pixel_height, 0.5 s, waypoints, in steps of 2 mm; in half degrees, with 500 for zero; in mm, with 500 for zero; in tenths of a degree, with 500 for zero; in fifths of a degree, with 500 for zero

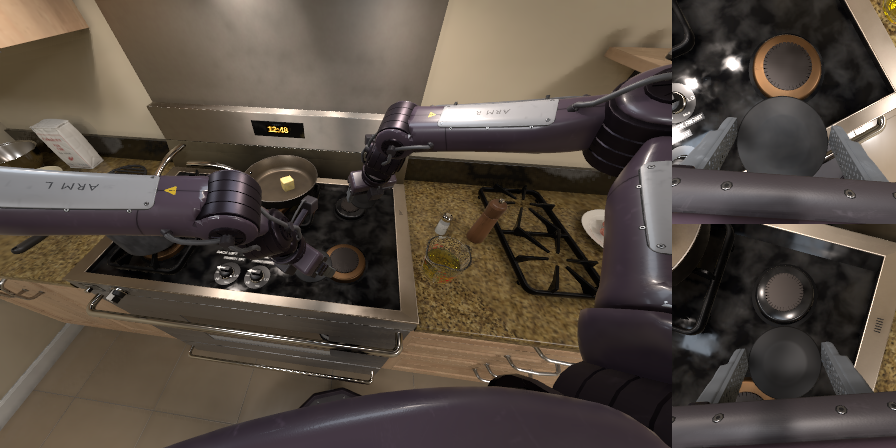R 80 455 505, -11 90 42, 97 0 25, 73. L -51 462 289, 27 90 34, 78 0 -63, 91. Base. Head -10 49. Camera 1545, 0 76 66, 100 0 0

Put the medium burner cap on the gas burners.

R353194508500500500497 L338250508500500500497 B500500500 E499500
